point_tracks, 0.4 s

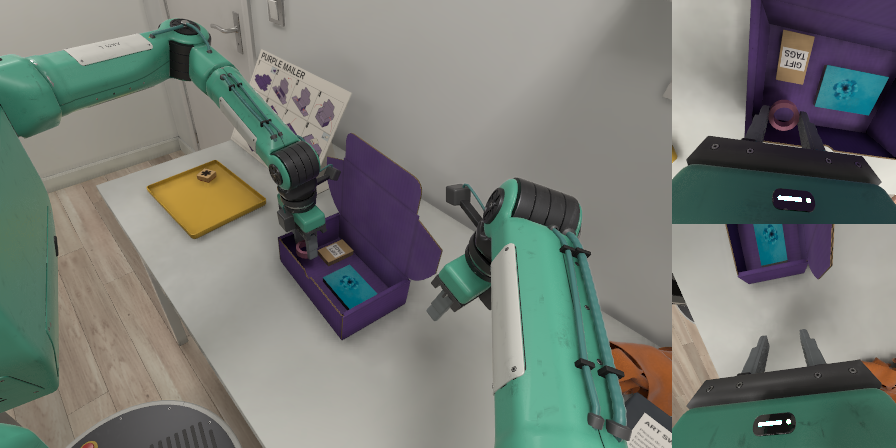R 166 115 576, -18 58 80, 83 -35 44, 46. L -65 47 846, 4 72 69, 56 55 -62, 43. Base. Camera 660, 2 -76 -65
0: (488.1, 260.4, 0.480)
1: (432.1, 311.9, 0.561)
2: (463.8, 292.0, 0.590)
10: (298.9, 202.3, 0.763)
11: (312.5, 253.5, 0.826)
12: (297.6, 236.4, 0.865)
base: (0.000, 0.000, 0.000)

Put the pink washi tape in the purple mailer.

0: (488.2, 260.3, 0.480)
1: (432.1, 311.9, 0.561)
2: (463.8, 292.0, 0.590)
10: (299.5, 220.1, 0.793)
11: (312.4, 268.0, 0.857)
12: (298.4, 251.2, 0.894)
